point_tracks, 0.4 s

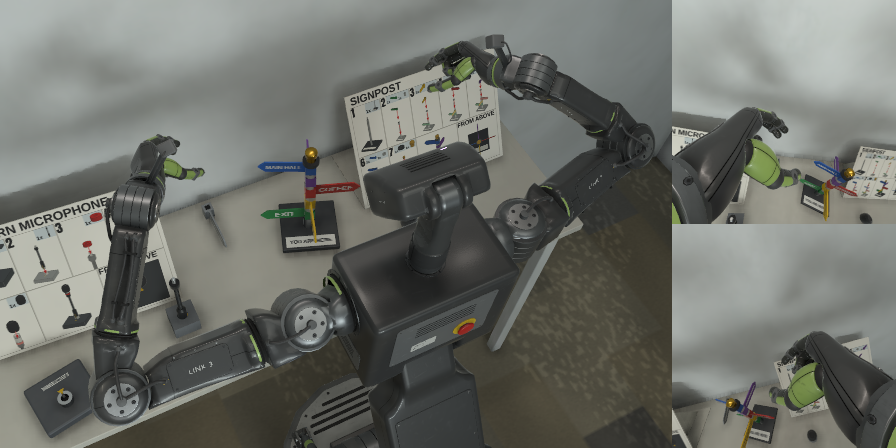R 192 -294 1522, -80 34 49, -2 -83 56, 26, tips 15 18 124, 15 76 126, 6 43 74, -10 40 66, -21 39 60. L -276 -117 1394, 52 -8 85, 69 62 -37, 60, tips 15 -9 124, 23 -85 125, 6 -85 126, -10 -40 66, -21 -39 60. Base. Camera 1590, 5 -56 -83
0: (485.6, 47.5, 1.463)
1: (432.5, 83.6, 1.509)
2: (430.5, 66.8, 1.535)
3: (0.015, 0.018, 0.124)
4: (0.015, 0.076, 0.126)
5: (0.006, 0.043, 0.074)
6: (-0.010, 0.040, 0.066)
7: (-0.021, 0.039, 0.060)
10: (134.5, 158.9, 1.292)
11: (197.4, 171.7, 1.380)
12: (170.2, 145.7, 1.409)
13: (0.015, -0.009, 0.124)
14: (0.023, -0.085, 0.125)
15: (0.006, -0.085, 0.126)
16: (-0.010, -0.040, 0.066)
17: (-0.021, -0.039, 0.060)
base: (0.000, 0.000, 0.000)

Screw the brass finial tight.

0: (485.6, 47.5, 1.463)
1: (432.5, 83.5, 1.510)
2: (430.5, 66.7, 1.535)
10: (123.5, 167.3, 1.268)
11: (186.0, 174.8, 1.361)
12: (154.5, 151.5, 1.387)
16: (-0.009, -0.040, 0.065)
17: (-0.021, -0.040, 0.059)
